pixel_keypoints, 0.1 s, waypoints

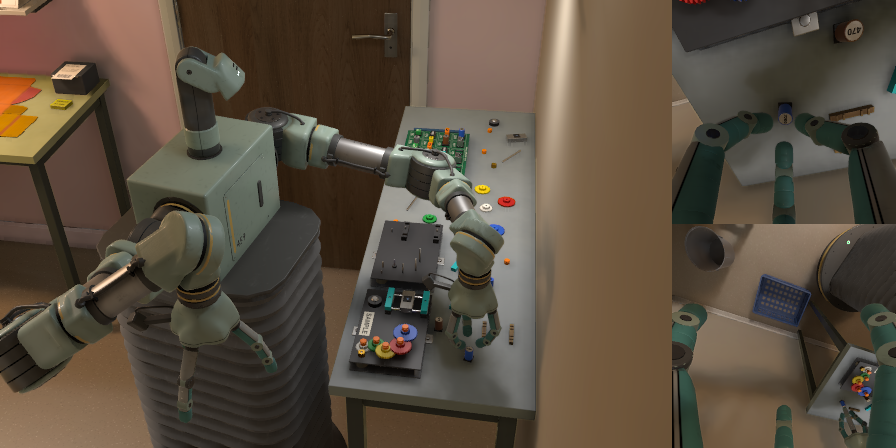R -177 216 1151, 4 81 59, 38 -56 74, 142, tips 0 -82 147, 71 41 147, -71 41 147. L 263 224 1551, 5 81 59, -6 -59 81, 24, tips 0 20 147, 18 -10 147, -17 -10 146. Base. Camera 1164, -4 -81 -59

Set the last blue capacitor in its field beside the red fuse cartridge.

R367628500350779500404664500t500500500 L634610509629666508634690508t500500500i500500500m500500500 B500500500
